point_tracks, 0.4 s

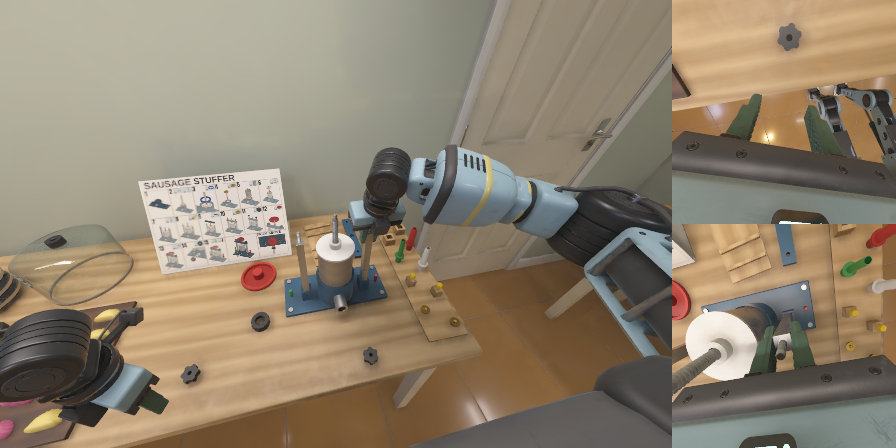R 81 33 562, -6 57 82, 98 -13 16, 18. L -336 308 391, 0 77 64, 98 12 -15, 54. Base. Head -12 40. Camera 1362, 0 -77 -64
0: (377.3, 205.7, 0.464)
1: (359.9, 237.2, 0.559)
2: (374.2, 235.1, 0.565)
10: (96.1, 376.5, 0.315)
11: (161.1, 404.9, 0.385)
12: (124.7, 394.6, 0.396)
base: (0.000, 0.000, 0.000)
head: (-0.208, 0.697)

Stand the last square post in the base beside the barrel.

0: (377.2, 205.6, 0.465)
1: (356.8, 237.6, 0.558)
2: (377.1, 234.5, 0.567)
10: (96.2, 376.4, 0.315)
11: (161.1, 404.8, 0.385)
12: (124.8, 394.5, 0.396)
head: (-0.210, 0.696)
